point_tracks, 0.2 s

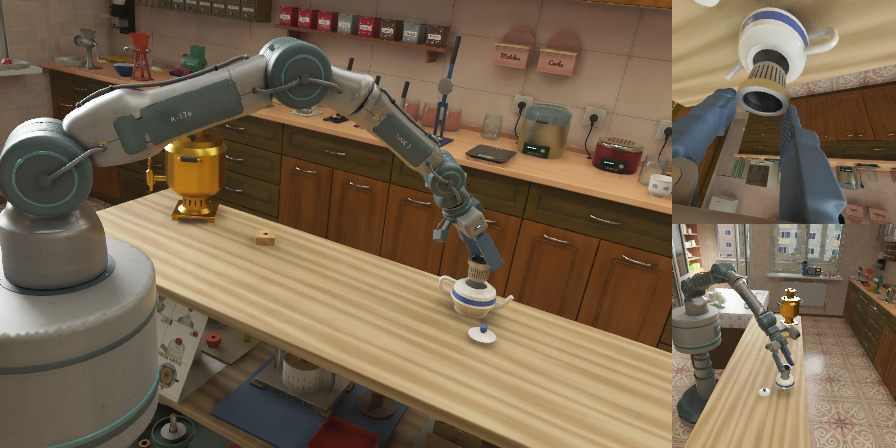R 323 61 1286, 45 66 60, -40 -46 79, 56. Base. Camera 660, 9 -92 -39
0: (460.7, 214.7, 1.213)
1: (487.4, 258.5, 1.255)
2: (467.5, 241.8, 1.316)
base: (0.000, 0.000, 0.000)

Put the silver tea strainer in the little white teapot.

0: (459.7, 220.4, 1.218)
1: (485.0, 262.8, 1.264)
2: (467.7, 248.0, 1.317)
